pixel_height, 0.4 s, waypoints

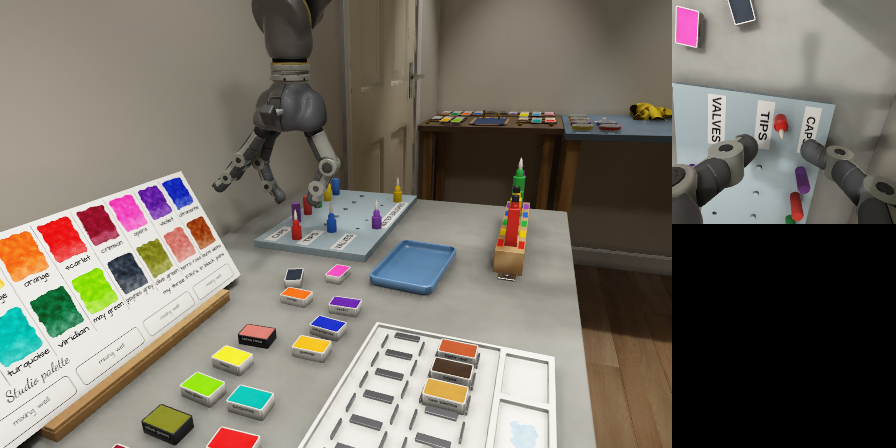R -79 205 733, -4 100 2, -95 -5 30, 38, tips 0 -36 176, 30 120 161, 0 25 178, -30 124 157. Base. Camera 302, -1 34 94, 100 4 0

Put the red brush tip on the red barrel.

R293191097500500501492t500507499i500503497m500496499r500499501 B500500500
